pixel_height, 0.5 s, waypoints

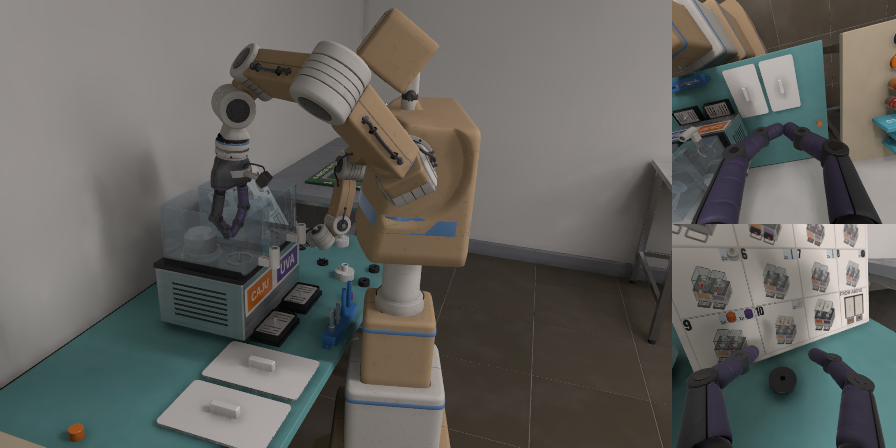R -191 792 1814, -69 35 63, 67 0 74, 57, tips 0 -37 146, 0 37 146. L -189 394 943, -8 100 4, -50 0 -86, 0, tips 0 6 145, 0 -7 146. Base. Camera 868, 1 37 93, 100 -3 0

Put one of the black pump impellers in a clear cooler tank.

R277255016500500500499t500500500i500500500 L229230474500500500501t500498499i500504499 B500500500
